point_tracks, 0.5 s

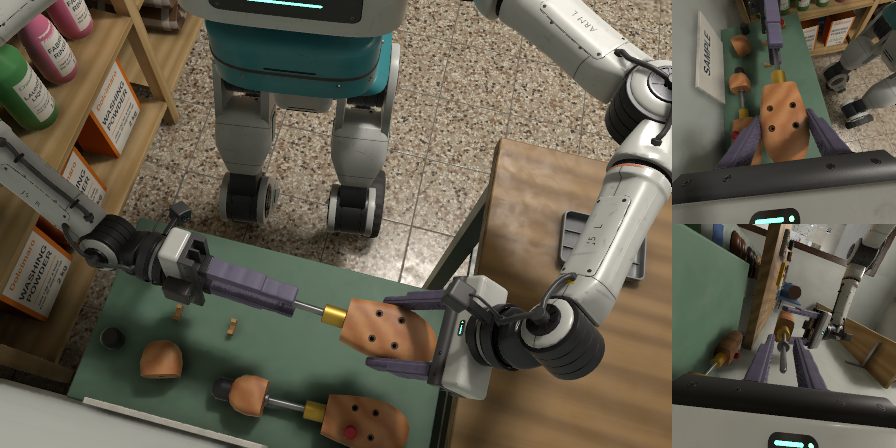R -65 102 776, 95 30 -8, 8 -51 -86, 32. L 67 144 767, -58 13 80, 30 -88 36, 73. Base. Camera 907, 4 -37 -93
0: (202.3, 272.1, 0.786)
1: (285.8, 306.8, 0.798)
2: (286.3, 291.5, 0.753)
10: (453.5, 334.4, 0.670)
11: (395.2, 299.6, 0.784)
12: (376.0, 366.4, 0.750)
base: (0.000, 0.000, 0.000)

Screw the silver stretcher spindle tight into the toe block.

0: (202.1, 272.0, 0.784)
1: (280.0, 318.1, 0.774)
2: (292.0, 280.9, 0.777)
10: (453.8, 334.2, 0.670)
11: (394.1, 302.8, 0.781)
12: (376.9, 362.4, 0.751)
